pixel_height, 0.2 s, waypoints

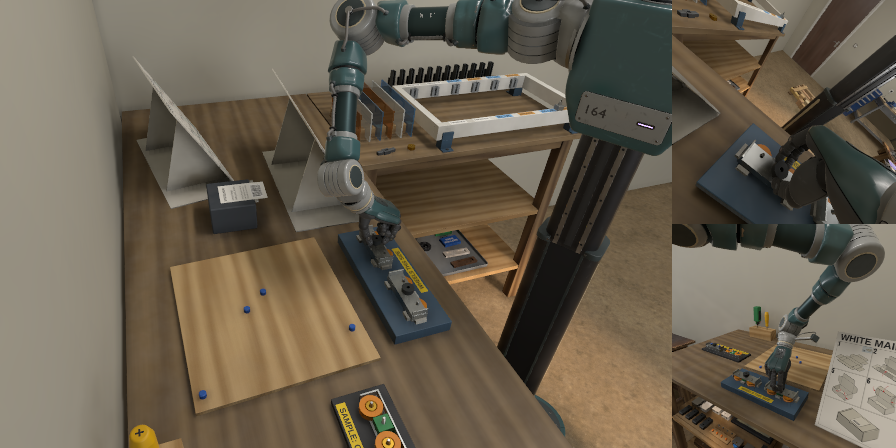R 121 692 864, 1 100 1, 91 -1 41, 18, tips 15 31 124, 24 64 125, 6 63 124, -10 40 59, -21 40 54. Base. Camera 754, 3 60 80, 100 -4 0

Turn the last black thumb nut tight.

R375238060500553500485t502514496i499494498m500495498r500501499l500500499 B500500500
